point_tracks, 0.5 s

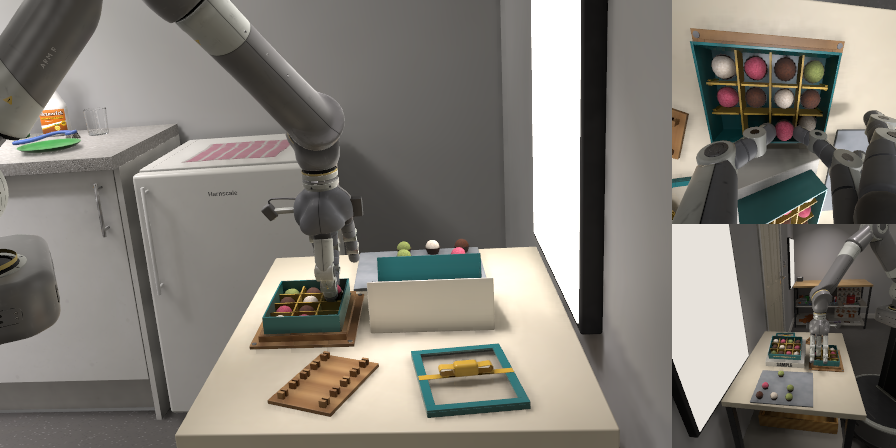R -8 100 1277, 10 93 35, 10 -36 93, 22, tips 0 -23 176, 30 109 169, 0 22 178, -30 109 169. Base. Camera 515, -9 -96 -28
0: (323.5, 216.2, 1.235)
1: (329.2, 286.5, 1.258)
2: (331.9, 276.0, 1.297)
3: (0.000, -0.023, 0.176)
4: (0.030, 0.109, 0.169)
5: (0.000, 0.022, 0.178)
6: (-0.030, 0.109, 0.169)
base: (0.000, 0.000, 0.000)

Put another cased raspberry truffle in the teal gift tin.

0: (323.5, 218.7, 1.237)
1: (329.7, 287.1, 1.266)
2: (331.4, 280.3, 1.291)
3: (0.000, -0.019, 0.175)
4: (0.030, 0.108, 0.169)
5: (0.000, 0.016, 0.176)
6: (-0.030, 0.108, 0.170)
